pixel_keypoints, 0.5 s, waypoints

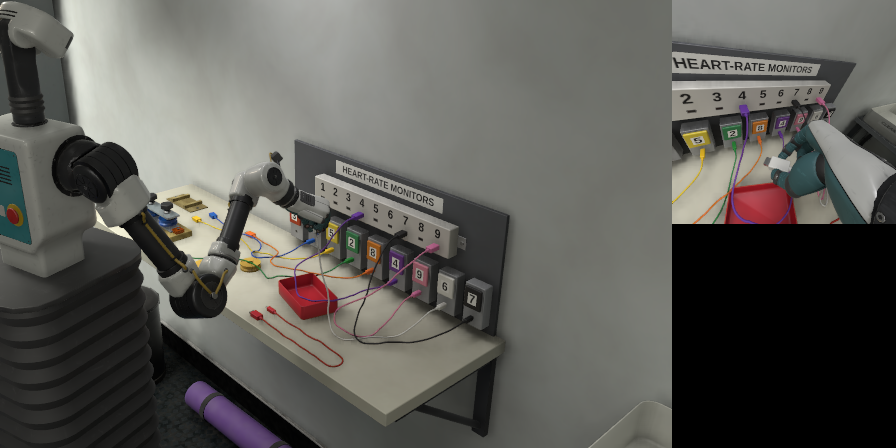R -48 10 1825, 6 67 74, 100 -5 -3, 6, tips 17 32 124, 16 61 126, 7 46 62, -10 43 56, -22 42 51. Base. Camera 1829, 1 -91 -41

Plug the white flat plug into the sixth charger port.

R489452499496499501502501498t501514495i502484494m500500500r500500500l501499500 B500500500
